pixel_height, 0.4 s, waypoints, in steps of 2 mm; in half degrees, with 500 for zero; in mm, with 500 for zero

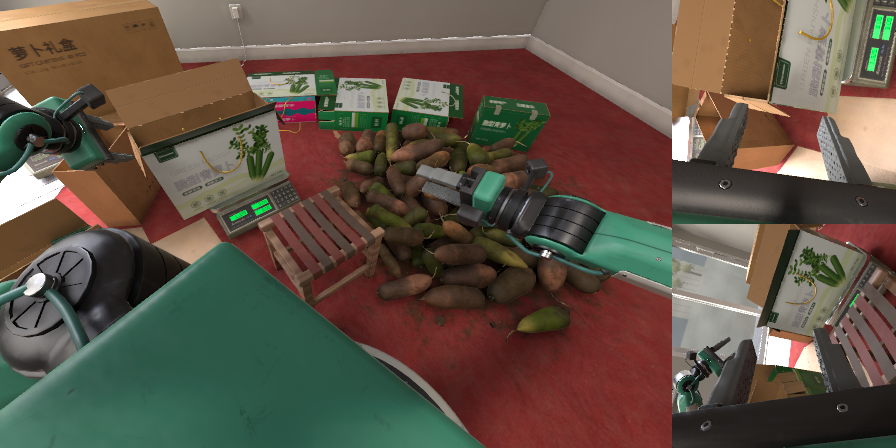R 169 330 379, -73 16 67, 43 87 25, 50. L -460 320 489, -7 63 77, 44 71 -55, 61. Camera 840, 0 77 64, 100 0 0

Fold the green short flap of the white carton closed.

done
